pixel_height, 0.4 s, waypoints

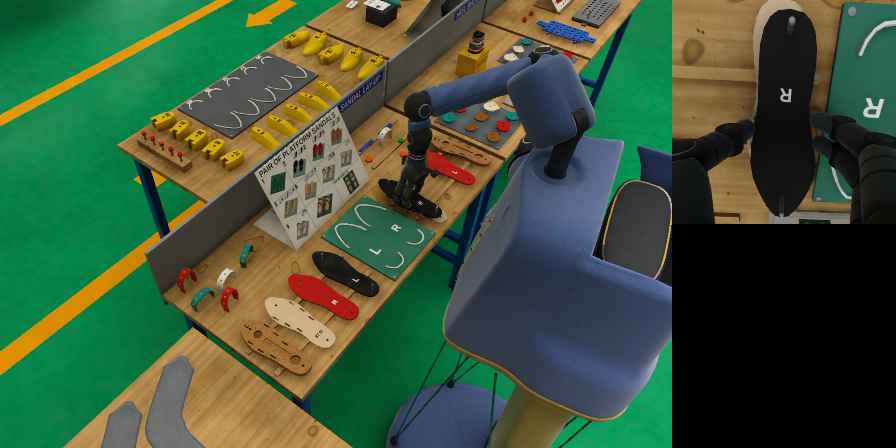R 267 1430 1418, 0 100 1, -62 0 -79, 65, tips 0 -45 176, 15 39 177, -15 45 178. Base. Camera 1484, 0 74 67, 100 0 0

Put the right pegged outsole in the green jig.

R398205059500500500485t500505499i500500500m500492499 B500500500
